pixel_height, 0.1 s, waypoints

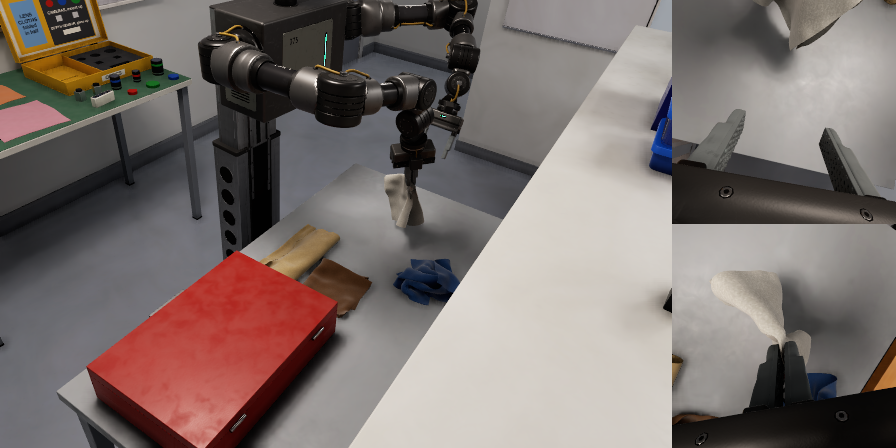R 258 748 1212, 12 97 19, 98 -15 13, 4. L 349 759 1411, -28 87 -40, -87 -4 50, 73. Base. Camera 941, 4 60 80, 100 -7 0

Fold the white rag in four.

R409179194507513501497 L431151182499500501502 B500500500
